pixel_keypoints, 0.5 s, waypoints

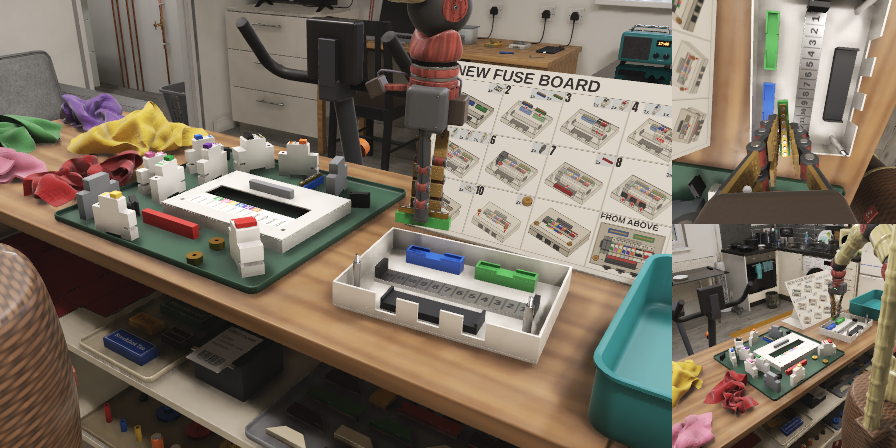R 127 -26 932, -2 91 42, -36 38 -85, 13. Base. Camera 480, 0 -91 -42

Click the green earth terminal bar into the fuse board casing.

R682392486674507483669518490 B500500500
